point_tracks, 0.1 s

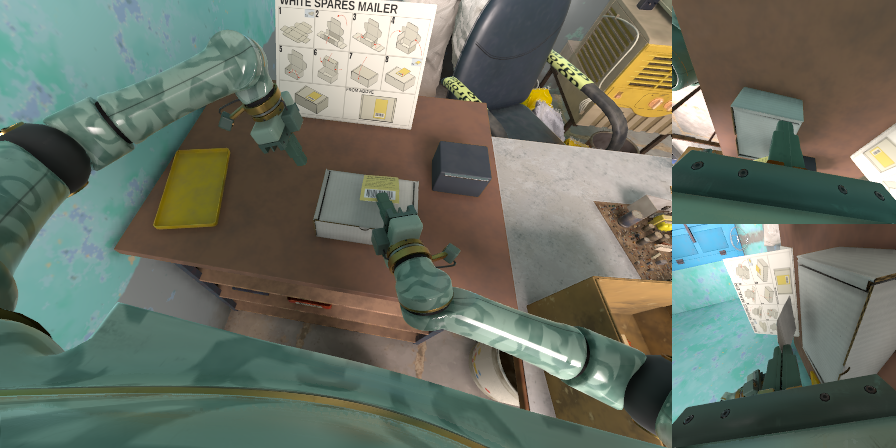R 91 -46 544, -19 -74 65, 3 65 76, 0. L -76 -138 592, 36 54 76, 17 -84 51, 0. Base. Head 13 59. Camera 583, 0 -51 -86
0: (403.3, 248.6, 0.466)
1: (382.1, 195.7, 0.536)
2: (381.1, 203.2, 0.551)
10: (268.4, 109.9, 0.500)
11: (300.4, 154.5, 0.597)
12: (298.1, 161.3, 0.587)
base: (0.000, 0.000, 0.000)
head: (0.235, 1.032)

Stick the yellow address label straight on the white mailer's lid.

0: (400.3, 249.6, 0.466)
1: (379.4, 196.3, 0.535)
2: (378.4, 204.2, 0.552)
10: (268.6, 109.9, 0.501)
11: (300.7, 154.1, 0.598)
12: (298.2, 161.6, 0.586)
